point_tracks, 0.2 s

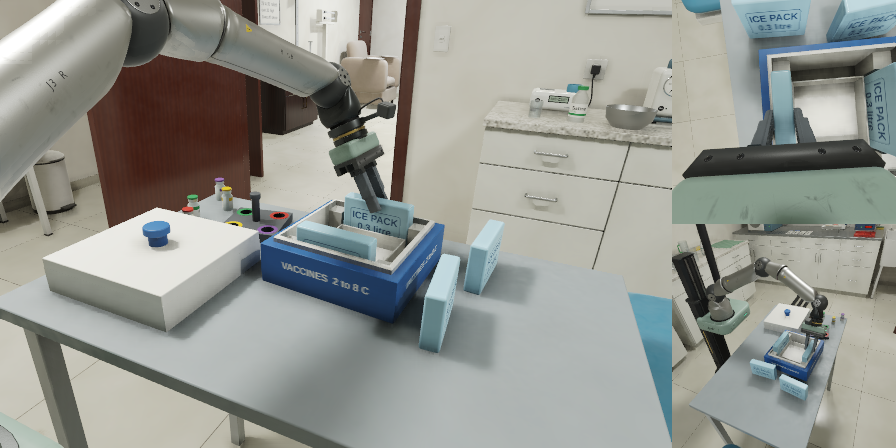R 76 -39 813, 40 90 16, -47 35 -81, 28. Camera 1190, 3 -91 -40
0: (351.1, 139.8, 0.794)
1: (381.8, 197.4, 0.832)
2: (371.4, 205.6, 0.794)

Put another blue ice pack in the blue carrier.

0: (350.2, 140.6, 0.794)
1: (383.1, 196.8, 0.839)
2: (369.2, 207.7, 0.787)
